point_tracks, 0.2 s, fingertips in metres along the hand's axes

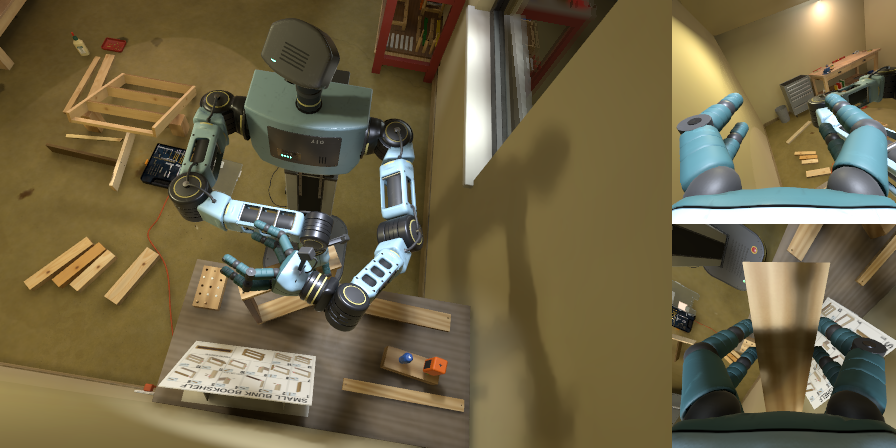R -63 108 1067, -9 42 90, 37 86 -36, 61, tips 18 -37 129, 19 41 131, -19 40 131, -19 -38 131. L -171 45 730, -87 -49 6, 39 -60 70, 85, tips 19 50 131, 19 -51 131, -19 -51 131, -19 50 131. Base. Camera 1441, 8 -40 -91
0: (313.9, 246.2, 0.959)
1: (306.9, 249.1, 1.082)
2: (317.1, 275.6, 1.052)
3 thumb: (0.018, -0.037, 0.129)
4 index: (0.019, 0.041, 0.131)
5 middle: (-0.019, 0.040, 0.131)
6 ring: (-0.019, -0.038, 0.131)
10: (299.1, 278.9, 0.722)
11: (258.6, 230.1, 0.767)
12: (227.7, 266.0, 0.693)
13 thumb: (0.019, 0.050, 0.131)
14 index: (0.019, -0.051, 0.131)
15 middle: (-0.019, -0.051, 0.131)
16 ring: (-0.019, 0.050, 0.131)
base: (0.000, 0.000, 0.000)

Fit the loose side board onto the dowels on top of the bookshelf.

0: (314.1, 243.3, 0.945)
1: (305.6, 243.3, 1.072)
2: (318.8, 277.1, 1.035)
3 thumb: (0.018, -0.052, 0.130)
4 index: (0.019, 0.054, 0.131)
5 middle: (-0.019, 0.054, 0.131)
6 ring: (-0.019, -0.052, 0.131)
10: (298.9, 278.0, 0.722)
11: (258.4, 229.3, 0.767)
12: (227.6, 264.9, 0.693)
14 index: (0.019, -0.050, 0.131)
16 ring: (-0.019, 0.051, 0.131)
